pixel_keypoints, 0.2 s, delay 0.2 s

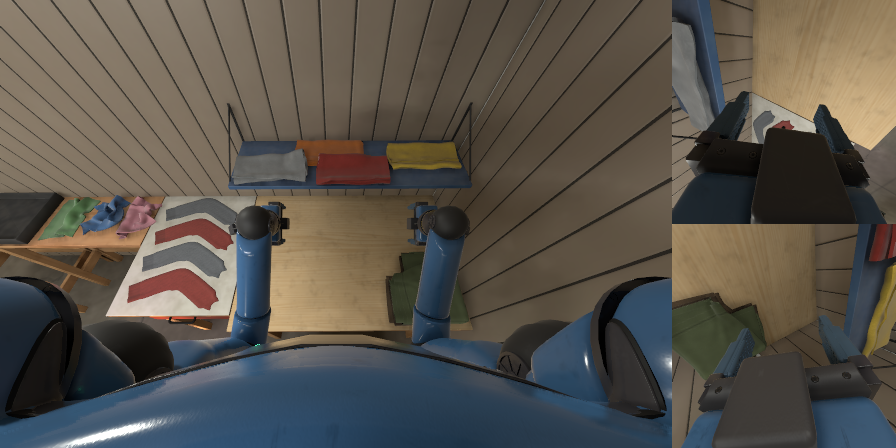R 245 0 710, 0 1 100, 0 -100 1, 94. L -176 0 711, 0 1 100, -1 100 -1, 94. Base. Head 0 58. Camera 968, 0 -53 -85

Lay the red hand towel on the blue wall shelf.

done
